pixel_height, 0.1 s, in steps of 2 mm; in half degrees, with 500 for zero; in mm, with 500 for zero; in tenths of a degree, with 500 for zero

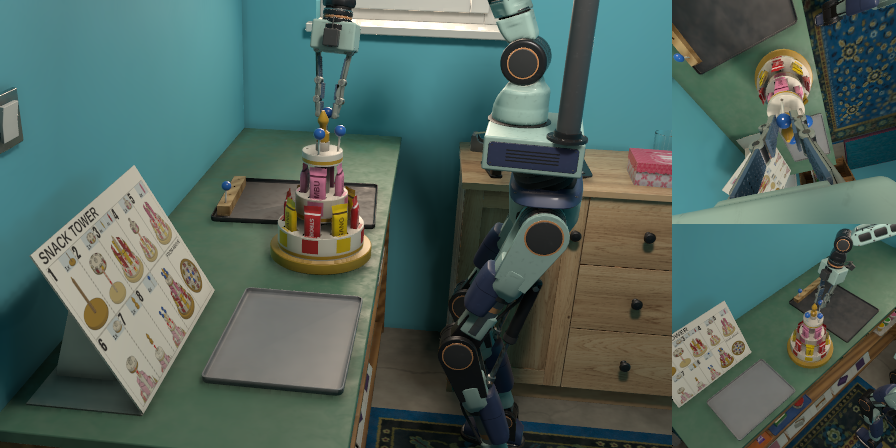R -8 426 1667, -9 97 -22, 97 4 -23, 23. Base. Camera 1518, 1 39 92, 100 -2 0

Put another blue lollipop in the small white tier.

R327108545500500500496
